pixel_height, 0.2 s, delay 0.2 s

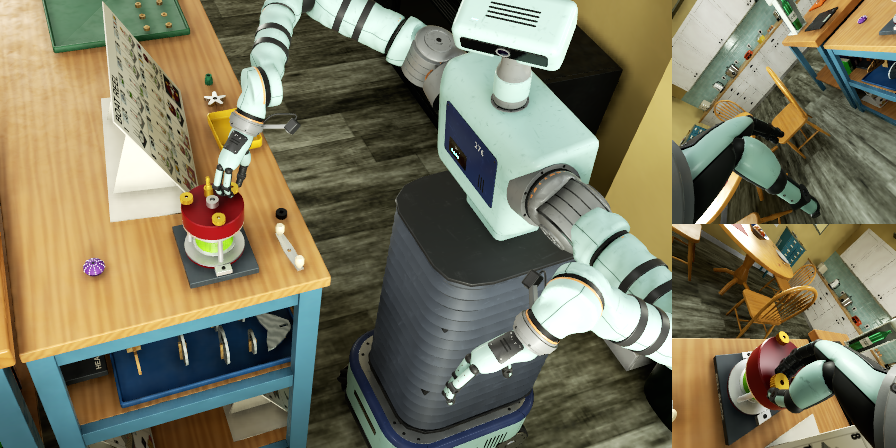R -119 1032 1057, 0 100 1, -58 0 -82, 19, tips 13 27 103, 20 58 105, 6 60 105. L 279 940 584, 0 100 0, 92 0 39, 81, tips 13 10 103, 18 -89 104, 3 -90 105. Base. Camera 1188, 6 73 68, 100 -8 0

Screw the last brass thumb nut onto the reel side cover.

R232185155501415499502t499499500i500500500m500499500 L477381249500500500500 B500500500
